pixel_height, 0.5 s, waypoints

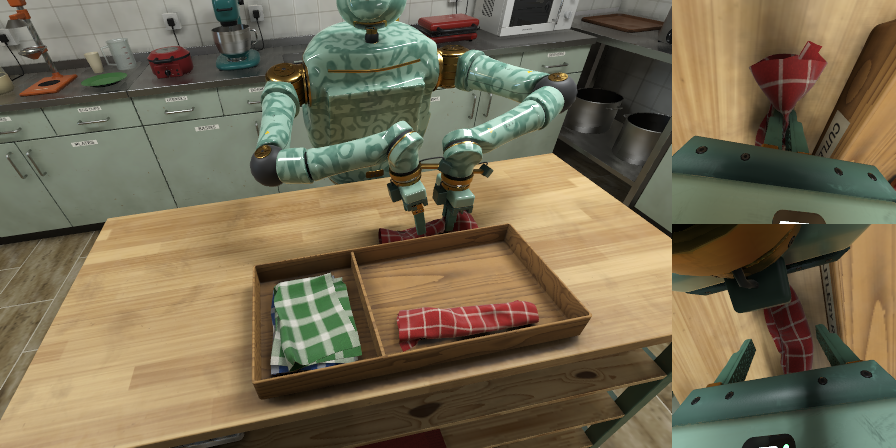R 159 545 677, 22 97 5, 17 1 -99, 85. L 248 582 689, 0 100 1, 16 1 -99, 6. Base. Camera 606, -4 63 77, 100 6 0

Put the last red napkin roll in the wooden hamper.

R414216061500500498500 L446225019501501501500 B500500500
